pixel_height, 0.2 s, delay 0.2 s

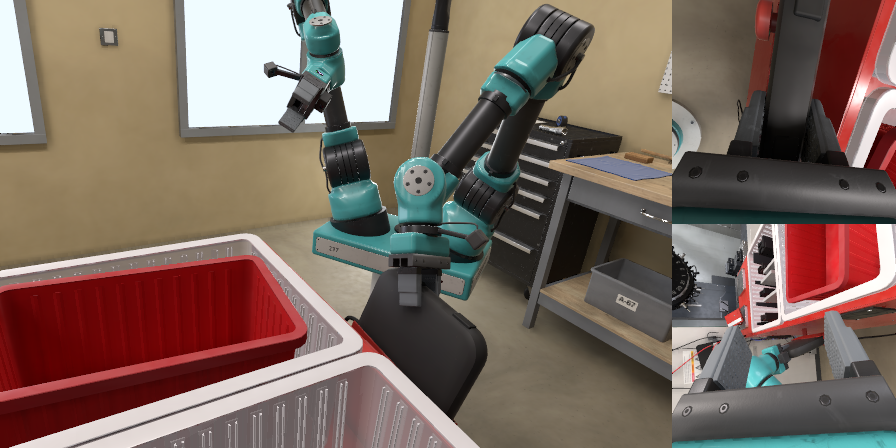R -70 164 989, -29 39 -87, -36 80 48, 70. L 169 396 667, 4 86 -50, -79 -28 -54, 34. Camera 618, 3 38 92, 100 -8 0

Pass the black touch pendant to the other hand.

R316110457507478527500 L429276262500499500466
